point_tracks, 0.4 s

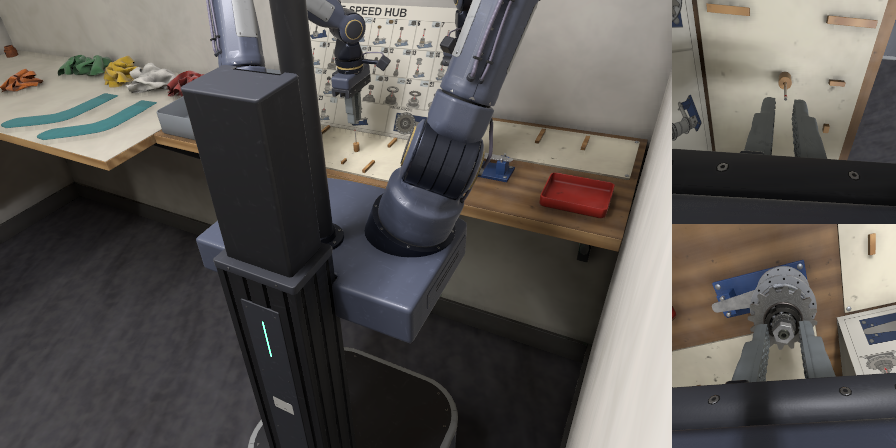R 296 -280 1170, 9 80 59, -77 -31 55, 26. L 46 -271 1324, 9 80 59, -51 55 -67, 15. Base. Camera 1501, -9 -81 -58
0: (470.8, 43.1, 1.099)
1: (477.1, 99.1, 1.157)
2: (458.2, 95.4, 1.183)
10: (349.6, 69.3, 1.253)
11: (349.9, 118.5, 1.312)
12: (356.7, 112.9, 1.335)
base: (0.000, 0.000, 0.000)

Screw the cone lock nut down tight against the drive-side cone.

0: (471.0, 43.2, 1.100)
1: (472.2, 97.8, 1.166)
2: (463.2, 96.9, 1.174)
10: (349.6, 69.2, 1.253)
11: (349.9, 118.5, 1.312)
12: (356.6, 112.8, 1.335)
